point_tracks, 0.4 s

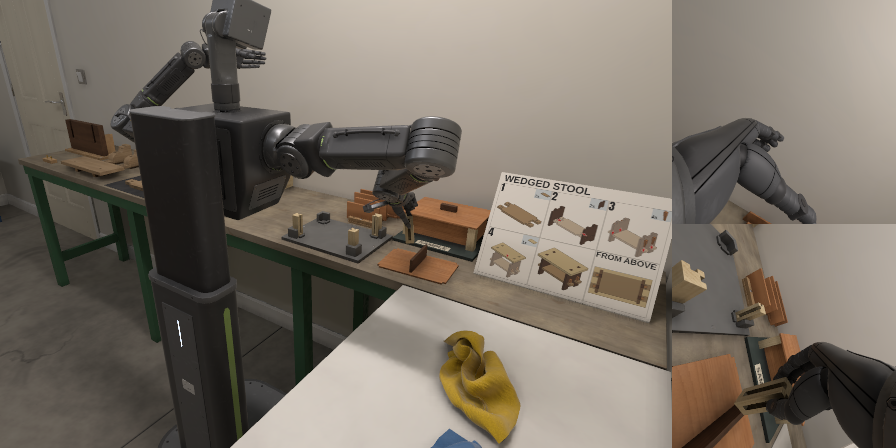R 206 -8 1266, 45 78 44, 8 -53 85, 18, tips 14 21 104, 20 52 106, 5 52 105, -8 36 47, -18 35 43. L -255 -547 1436, 98 16 -14, -19 37 -91, 81, tips 13 10 103, 18 -89 104, 3 -89 105, -11 -90 102, -24 -88 86. Base. Camera 617, 0 -92 -39
0: (390.5, 186.1, 1.213)
1: (407.4, 223.7, 1.249)
2: (406.7, 216.7, 1.282)
3: (0.014, 0.021, 0.104)
4: (0.020, 0.052, 0.106)
5: (0.005, 0.052, 0.105)
6: (-0.008, 0.036, 0.047)
7: (-0.018, 0.035, 0.043)
10: (221.9, 51.0, 1.453)
11: (251.1, 55.3, 1.391)
12: (261.9, 54.5, 1.482)
13: (0.013, 0.010, 0.103)
14: (0.018, -0.089, 0.104)
15: (0.003, -0.089, 0.105)
16: (-0.011, -0.090, 0.102)
17: (-0.024, -0.088, 0.086)
base: (0.000, 0.000, 0.000)

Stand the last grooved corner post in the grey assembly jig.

0: (367.4, 179.0, 1.266)
1: (379.9, 212.8, 1.327)
2: (377.1, 209.0, 1.346)
3: (0.015, 0.034, 0.101)
4: (0.019, 0.045, 0.104)
5: (0.005, 0.047, 0.103)
6: (-0.008, 0.035, 0.048)
10: (221.9, 51.0, 1.453)
11: (251.1, 55.3, 1.390)
12: (261.9, 54.4, 1.482)
